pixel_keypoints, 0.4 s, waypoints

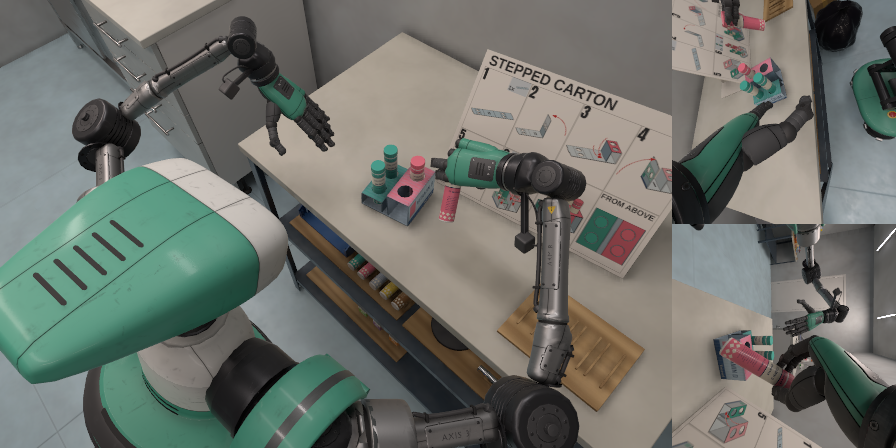R 222 -101 883, 5 -21 98, -99 -13 2, 23, tips 15 28 124, 24 66 125, 6 66 125, -11 43 56, -22 42 51. L -116 -191 1020, -22 47 86, -93 -36 -4, 62, tips 90 -72 73, 27 -144 97, 4 -153 102, -18 -144 98, -39 -125 83. Base. Camera 878, -10 -56 -82

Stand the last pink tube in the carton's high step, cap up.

R587421579575380553561384551t503531487i498485495m499485493r500500500l501499501 L452306500426353500464376500t500500500i500500499m500500500r500500500l500500500
